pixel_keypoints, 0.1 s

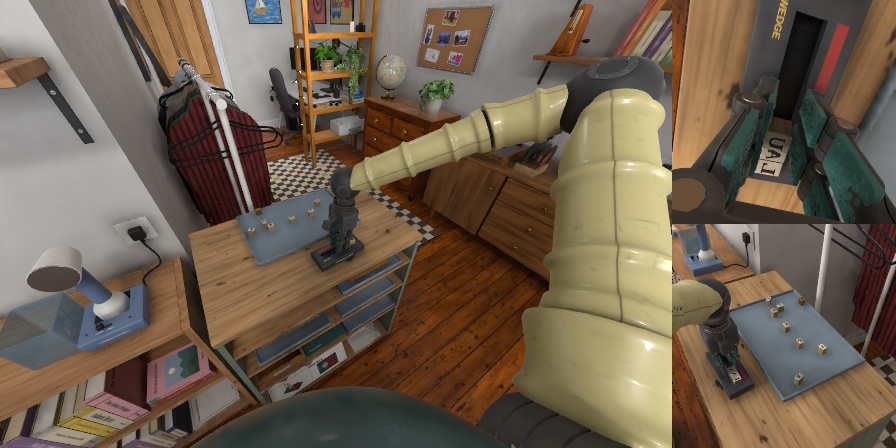R 14 61 778, -6 73 68, -55 -59 59, 21. Camera 612, 0 -75 -66

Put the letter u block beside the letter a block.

R505484514506528515502524500
